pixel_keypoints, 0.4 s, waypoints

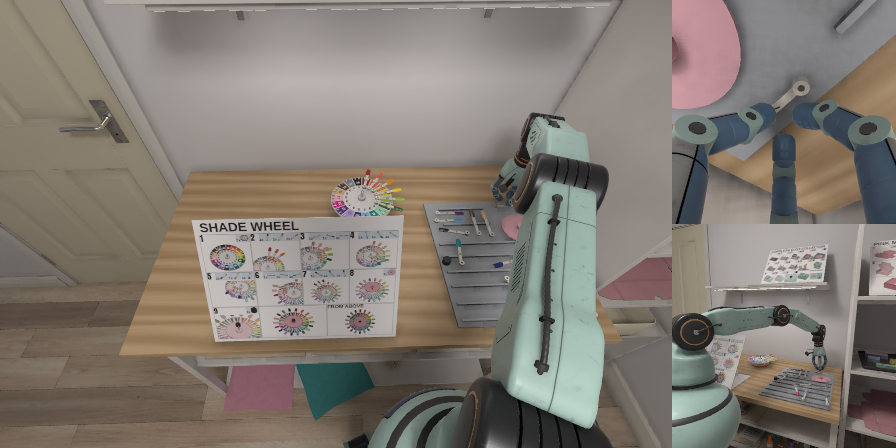R 523 -80 958, 10 59 80, -23 -77 60, 16, tips 0 -16 147, 14 8 147, -15 9 147. Base. Camera 741, 0 -63 -78

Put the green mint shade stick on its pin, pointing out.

R680424517668474513662457518t500500500i500500500m500500500 B500500500
